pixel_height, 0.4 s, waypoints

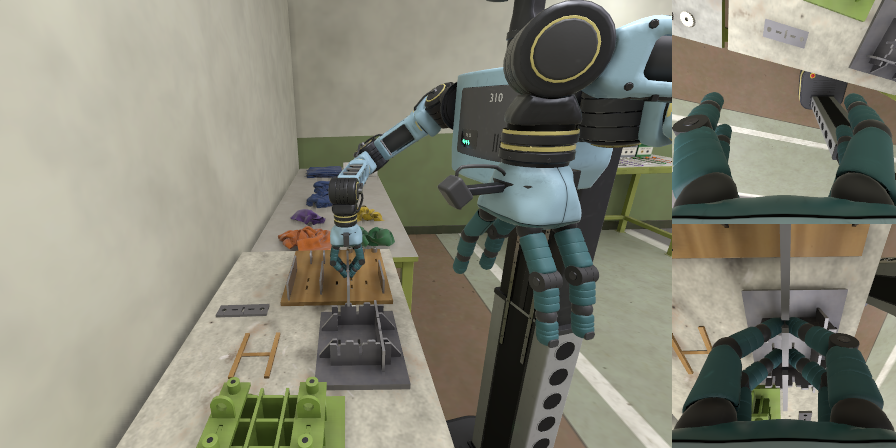R 18 431 806, 2 100 0, 100 -2 -1, 0, tips 19 -7 130, 19 9 130, -19 8 130, -19 -7 130. L 179 191 305, 0 100 0, -23 0 97, 112, tips 19 66 131, 19 -66 131, -19 -66 131, -19 66 131. Base. Camera 583, -1 35 94, 100 3 0

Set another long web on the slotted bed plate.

R356296133499500500500t500524485i500465474m500464473r500535473 L512289391500500500500 B500500500
